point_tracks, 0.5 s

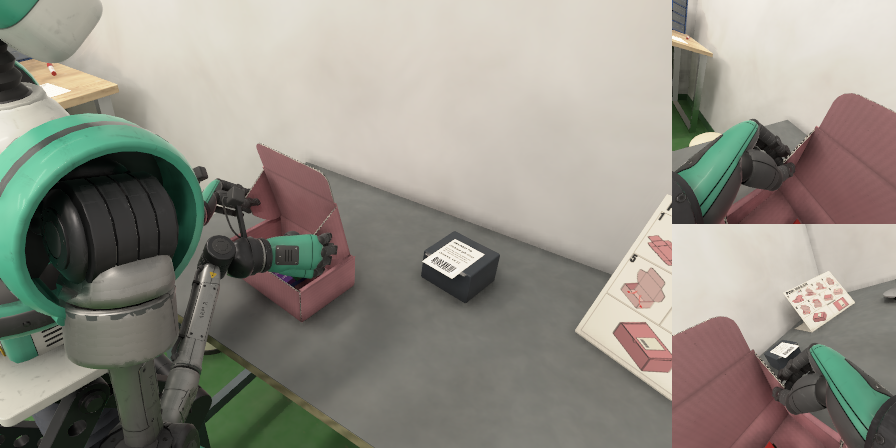R -28 30 968, 36 -9 93, 93 7 -35, 0, tips 18 39 124, 22 57 127, 4 51 125, -12 46 121, -28 49 109. L -179 -51 1089, 81 14 58, 39 61 -69, 0, tips 17 -39 124, 22 -57 127, 4 -52 125, -13 -47 121, -28 -49 109. Base. Camera 1510, 0 -83 -56
0: (293.4, 247.6, 0.856)
1: (315.6, 238.4, 0.972)
2: (325.5, 239.3, 0.964)
3: (0.018, 0.039, 0.124)
4: (0.022, 0.057, 0.127)
5: (0.004, 0.051, 0.125)
6: (-0.012, 0.046, 0.121)
7: (-0.028, 0.049, 0.109)
10: (198.0, 189.5, 1.020)
11: (253.0, 202.0, 1.082)
12: (250.4, 196.6, 1.096)
13: (0.017, -0.039, 0.124)
14: (0.022, -0.057, 0.127)
15: (0.004, -0.052, 0.125)
16: (-0.013, -0.047, 0.121)
17: (-0.028, -0.049, 0.109)
base: (0.000, 0.000, 0.000)

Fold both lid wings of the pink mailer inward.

0: (289.0, 275.2, 0.863)
1: (308.9, 256.6, 0.977)
2: (318.6, 256.5, 0.971)
3: (0.014, 0.049, 0.121)
4: (0.021, 0.042, 0.122)
5: (0.004, 0.050, 0.124)
10: (189.6, 209.4, 1.037)
11: (246.2, 218.6, 1.090)
12: (244.4, 212.2, 1.104)
13: (0.013, -0.050, 0.120)
14: (0.020, -0.042, 0.122)
15: (0.004, -0.049, 0.124)
16: (-0.012, -0.046, 0.120)
